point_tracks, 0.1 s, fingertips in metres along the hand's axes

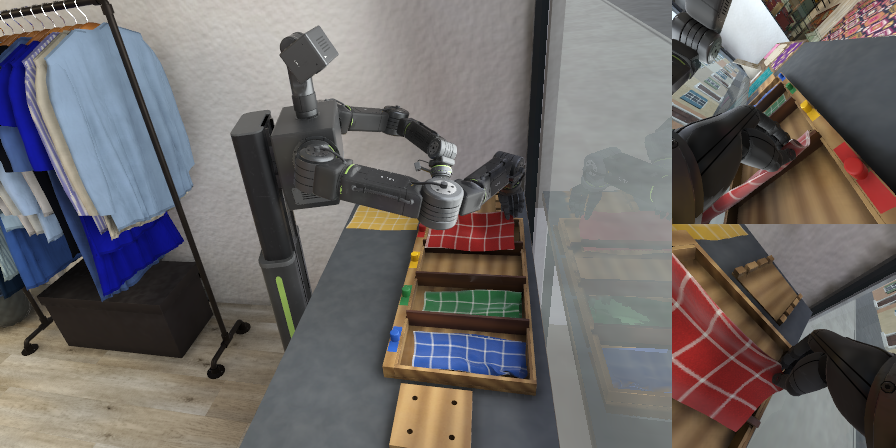R 503 -25 1375, 22 92 32, 30 -38 88, 0, tips 14 35 104, 17 47 106, 3 46 105, -11 41 103, -23 42 92. L 308 -28 1438, 10 93 36, 29 -38 88, 0, tips 14 -35 103, 18 -47 106, 4 -46 105, -11 -40 103, -23 -42 92. Base. Camera 844, -15 -86 -49
0: (502.4, 175.3, 1.336)
1: (506.7, 215.5, 1.366)
2: (506.6, 213.1, 1.384)
3 thumb: (0.014, 0.035, 0.104)
4 index: (0.017, 0.047, 0.106)
5 middle: (0.003, 0.046, 0.105)
6 ring: (-0.011, 0.041, 0.103)
7 little: (-0.023, 0.042, 0.092)
10: (434.3, 176.3, 1.395)
11: (435.7, 212.8, 1.447)
12: (435.0, 215.1, 1.429)
13 thumb: (0.014, -0.035, 0.103)
14 index: (0.018, -0.047, 0.106)
15 middle: (0.004, -0.046, 0.105)
16 ring: (-0.011, -0.040, 0.103)
17 little: (-0.023, -0.042, 0.092)
base: (0.000, 0.000, 0.000)

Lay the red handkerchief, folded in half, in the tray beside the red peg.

0: (502.1, 177.2, 1.359)
1: (506.5, 217.1, 1.385)
2: (506.3, 214.9, 1.403)
3 thumb: (0.015, 0.047, 0.099)
4 index: (0.017, 0.037, 0.102)
5 middle: (0.004, 0.042, 0.103)
10: (435.1, 178.0, 1.418)
11: (436.3, 214.4, 1.467)
12: (435.6, 216.5, 1.449)
13 thumb: (0.014, -0.047, 0.099)
14 index: (0.017, -0.038, 0.103)
15 middle: (0.004, -0.042, 0.103)
16 ring: (-0.011, -0.040, 0.102)
